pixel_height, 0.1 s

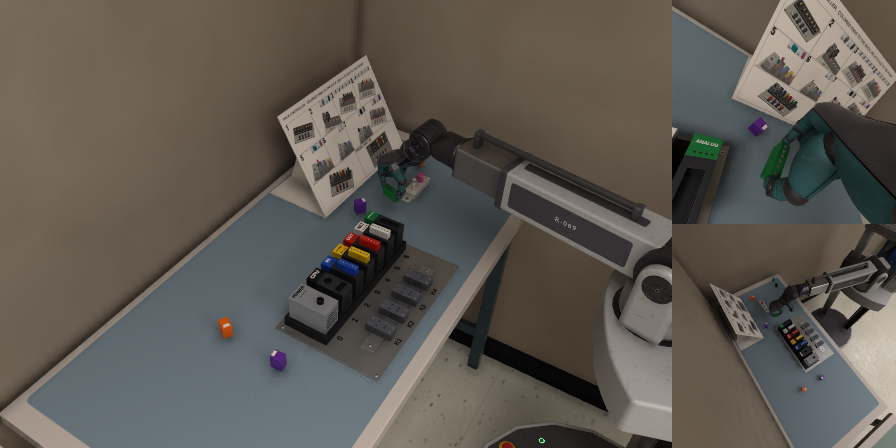R 154 1021 1335, 5 100 -1, -58 4 82, 24, tips 14 15 122, 15 75 123, 7 33 71, -8 28 65, -16 31 56. Base. Camera 1142, 1 65 76, 100 -1 0

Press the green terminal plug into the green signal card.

R389194134497480499485t501515498i501485498m500500501r500500500l500500501 B500500500
